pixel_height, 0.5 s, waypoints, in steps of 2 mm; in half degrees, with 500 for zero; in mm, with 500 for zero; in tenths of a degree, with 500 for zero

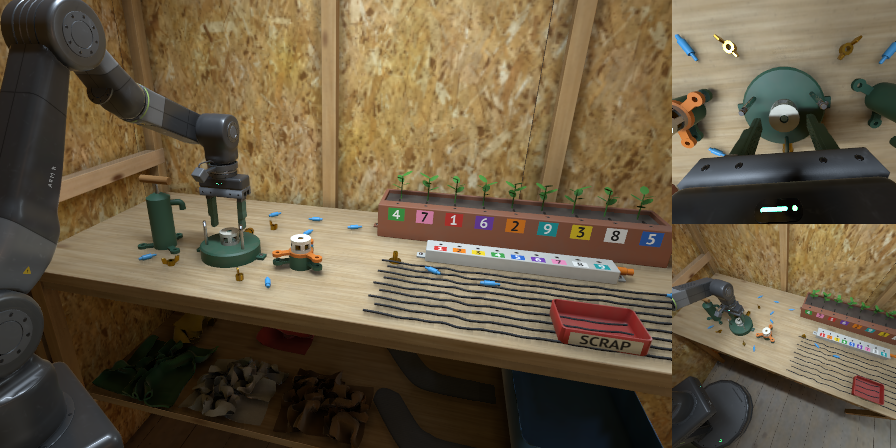R -263 395 970, 0 100 0, -96 0 26, 64. Base. Camera 1341, 0 38 93, 100 0 0

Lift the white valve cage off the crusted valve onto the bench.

R228232459500500500500
